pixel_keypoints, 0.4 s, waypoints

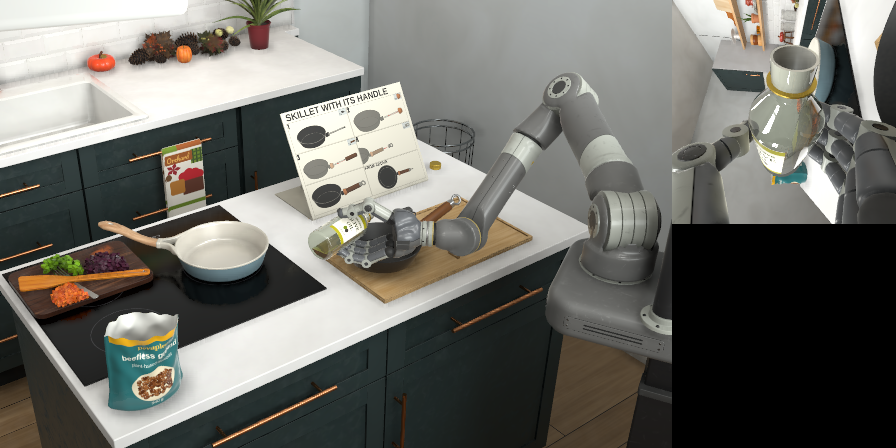R 25 13 2089, -99 -5 11, 1 86 51, 64, tips 0 -44 176, 30 39 178, 0 43 178, -30 43 178. Base. Camera 2099, 0 -87 -49

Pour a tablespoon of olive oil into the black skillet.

R561512501512486502511525497t500523495i500490499m500484497r500486498 B500500500
